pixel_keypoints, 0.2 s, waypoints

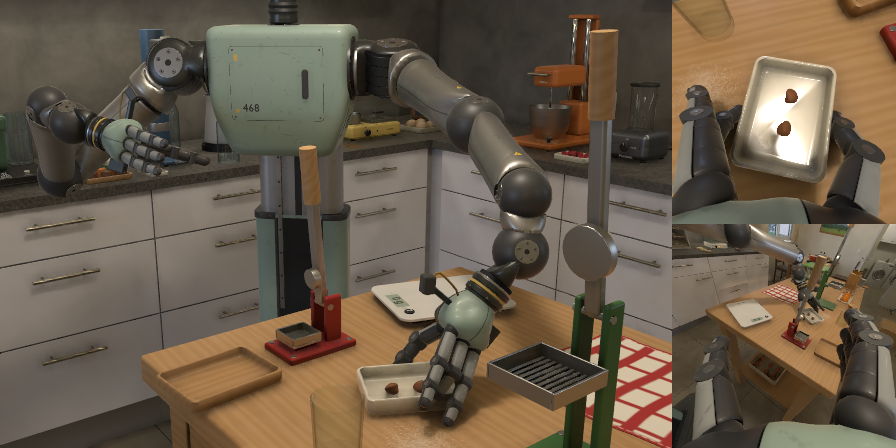R -271 -114 1312, 91 30 -30, -33 4 -94, 126, tips 0 -75 145, 23 74 147, 0 74 147, -23 74 147. L 107 218 1044, -64 77 -3, -27 -19 94, 94, tips 0 60 145, 23 -88 141, 0 -52 147, -23 -85 143. Camera 517, -1 -96 -27

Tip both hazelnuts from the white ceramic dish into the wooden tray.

R287373500364403500321397500 L630618495561700489588740502t500469499i500498499m500543492r500500499
